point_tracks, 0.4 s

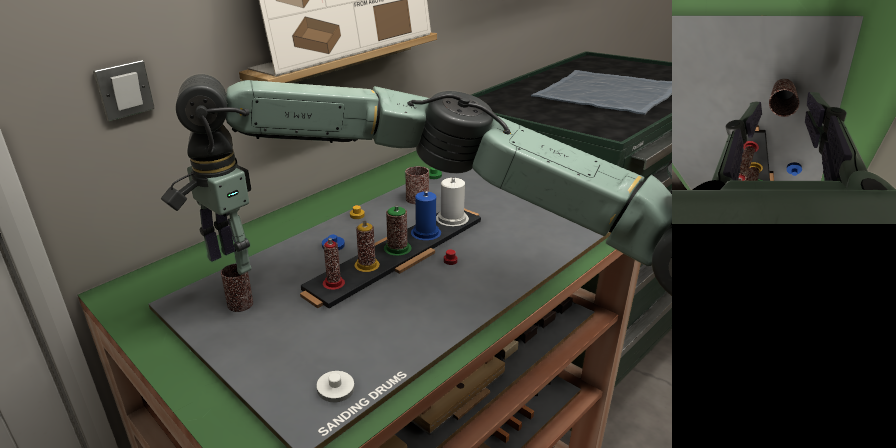R -166 48 915, 8 87 48, -64 -33 69, 57. Base. Camera 579, -7 -87 -48
0: (217.1, 184.9, 0.857)
1: (243.3, 262.5, 0.888)
2: (218.0, 244.8, 0.942)
base: (0.000, 0.000, 0.000)

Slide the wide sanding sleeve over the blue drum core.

0: (218.0, 188.3, 0.860)
1: (243.8, 265.6, 0.891)
2: (218.5, 247.8, 0.944)
